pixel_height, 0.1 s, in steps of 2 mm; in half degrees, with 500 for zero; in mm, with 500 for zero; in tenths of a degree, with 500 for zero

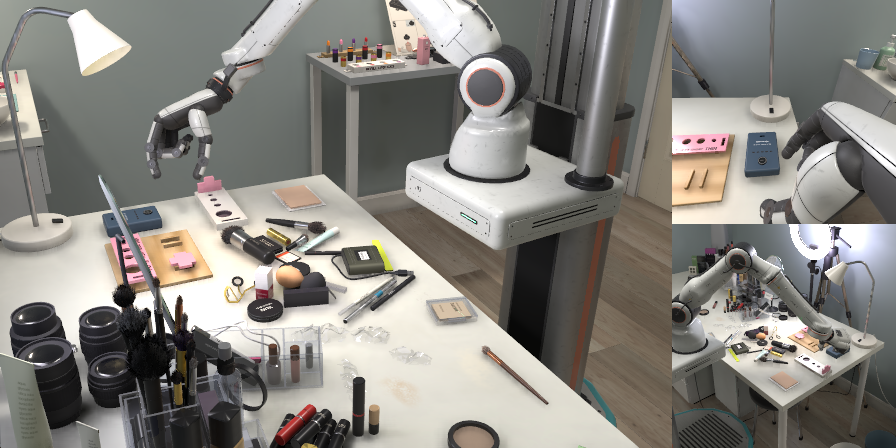R -348 582 1466, -3 86 -51, -100 -4 -1, 43, tips 21 22 177, 21 111 178, 9 62 105, -14 57 93, -31 55 85. Base. Camera 1423, 0 44 90, 100 0 0

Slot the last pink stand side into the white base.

R168175421520516501501t500500500i500501500m500500500r500500500l501501499 B500500500
